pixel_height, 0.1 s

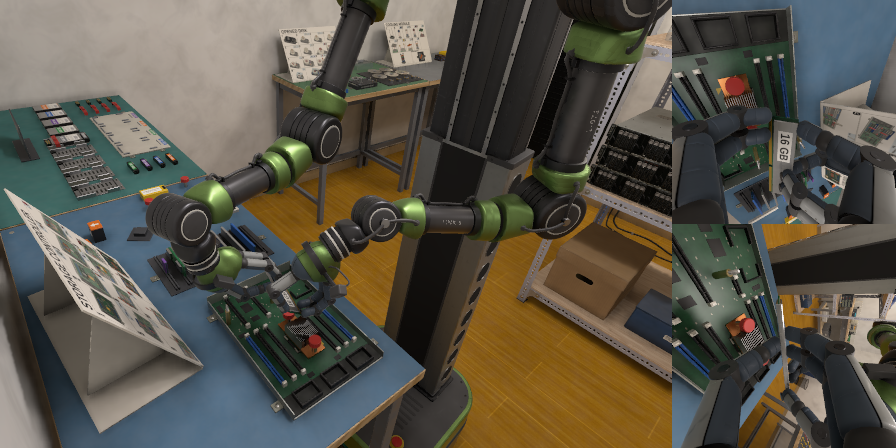R -87 555 597, 74 55 38, 49 -83 26, 1, tips 0 -11 145, 12 8 147, -12 8 147. L -40 572 536, -36 92 -16, -82 -39 -41, 24, tips 0 21 129, 12 -20 130, -12 -20 131. Base. Camera 702, 4 57 82, 100 -7 0

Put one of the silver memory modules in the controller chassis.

R270280147500500500499t500516492i500488494m500489495 L291311131500500500485t500498500i500503499m500502499 B500500500
